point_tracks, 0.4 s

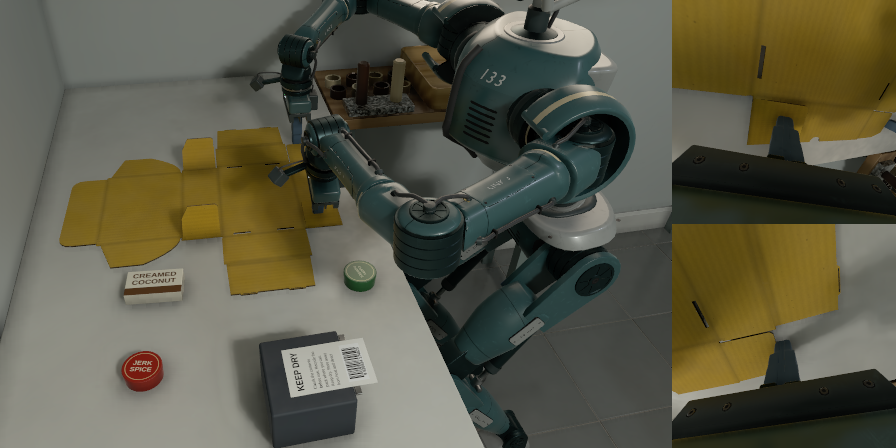R -89 -195 1369, -4 77 64, -19 -63 75, 0. L -35 -34 1157, -10 53 84, -17 -84 51, 0. Base. Camera 718, 3 -78 -62
0: (295.5, 89.3, 1.293)
1: (296.4, 139.7, 1.362)
2: (295.1, 135.1, 1.377)
10: (321.8, 167.6, 1.056)
11: (316.0, 201.1, 1.162)
12: (317.6, 209.8, 1.152)
base: (0.000, 0.000, 0.000)

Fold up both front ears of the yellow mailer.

0: (295.7, 80.3, 1.268)
1: (296.9, 132.4, 1.335)
2: (295.6, 127.8, 1.351)
10: (321.5, 170.4, 1.063)
11: (315.6, 202.7, 1.170)
12: (317.2, 211.5, 1.160)
